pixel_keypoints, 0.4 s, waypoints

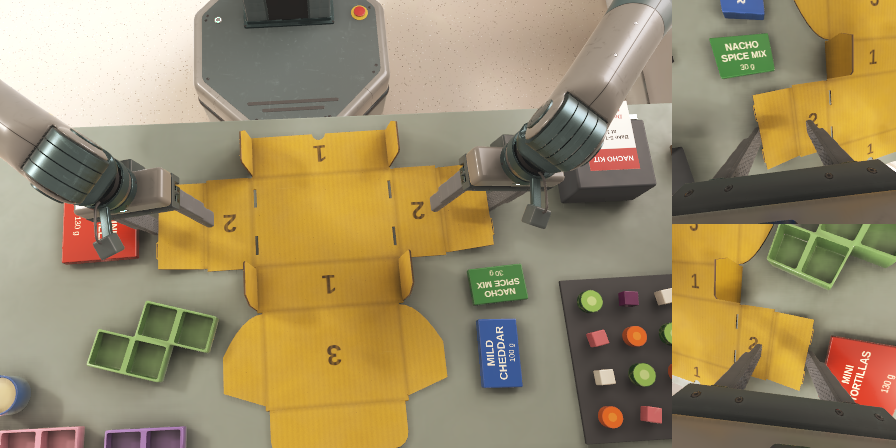R -242 -3 905, 25 25 94, -97 14 22, 81. L 201 -34 917, -25 28 93, -96 1 -27, 81. Base. Camera 899, 1 -27 -96

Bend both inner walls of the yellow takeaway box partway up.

R304455476379482477322496480 L662419475590460475646462478 B500500500
